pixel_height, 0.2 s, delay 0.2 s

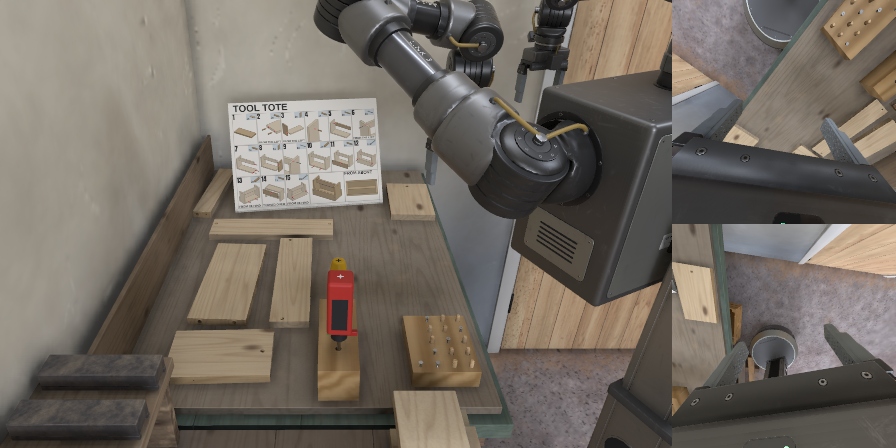R 532 409 1367, -1 100 1, 93 0 36, 106. L 246 453 979, 0 100 0, -88 0 -47, 110. Base. Camera 741, 0 51 86, 100 -1 0

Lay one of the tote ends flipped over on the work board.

R511121269508519509438 L441174262504454494440 B500500500
